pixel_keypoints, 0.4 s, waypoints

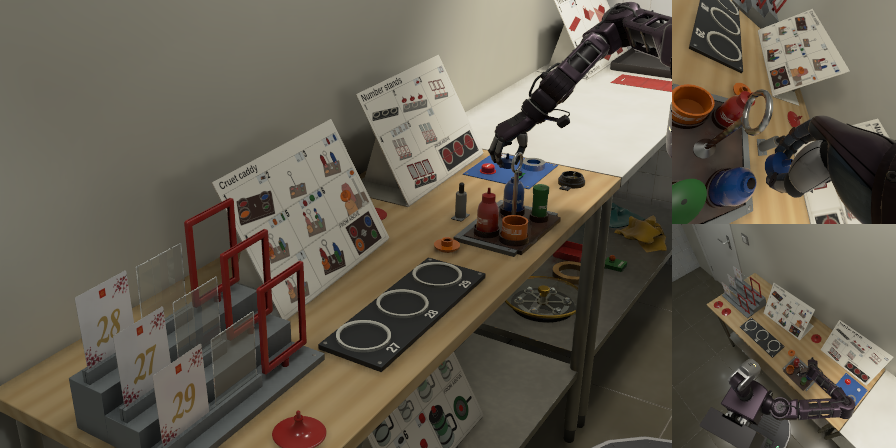R 397 -146 2111, -2 82 57, -98 9 -16, 23, tips 13 21 104, 20 56 105, 6 57 106, -9 35 47, -18 35 43. Base. Camera 926, -2 -90 -43

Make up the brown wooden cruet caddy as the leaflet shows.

R685343504684411503672412504t501515496i499492498m500491497r500501500l500500500 B500500500
